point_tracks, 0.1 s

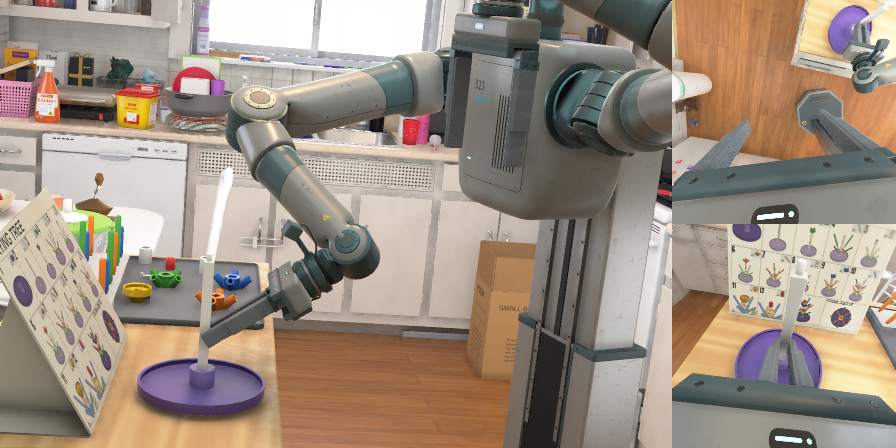R -195 173 1612, -86 51 3, -10 -22 97, 15. L 187 -98 1323, -9 97 22, -42 -23 88, 128. Camera 1519, 9 -97 -22
0: (276.3, 295.3, 1.609)
1: (209.9, 337.7, 1.595)
2: (210.2, 330.4, 1.629)
10: (492.1, 51.8, 1.297)
11: (451.2, 136.9, 1.388)
12: (513.9, 156.5, 1.258)

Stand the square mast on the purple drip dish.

0: (275.9, 295.9, 1.609)
1: (209.5, 339.9, 1.588)
2: (210.0, 329.4, 1.636)
10: (492.1, 51.9, 1.297)
11: (451.1, 137.0, 1.388)
12: (513.9, 156.5, 1.258)
